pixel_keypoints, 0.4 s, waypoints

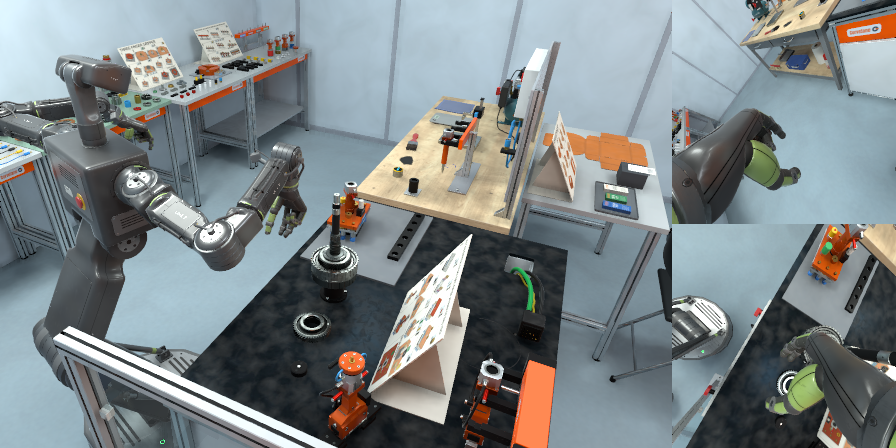R -163 19 1315, -34 94 6, 39 9 91, 67, tips 15 6 125, 23 88 126, 7 88 125, -10 40 66, -21 39 60. L -746 -288 1837, -3 84 54, -80 30 -52, 34, tips 15 -13 124, 15 -80 125, 6 -43 74, -10 -40 66, -21 -39 60. Base. Camera 1834, 3 -84 -54

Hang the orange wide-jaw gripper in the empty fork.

R465469430430524459461535441t500500500i500500500m500500500r500501500l500500500 L300342500297389498314384501t500500500i501501499m500500500r500500500l500500500 B500500500
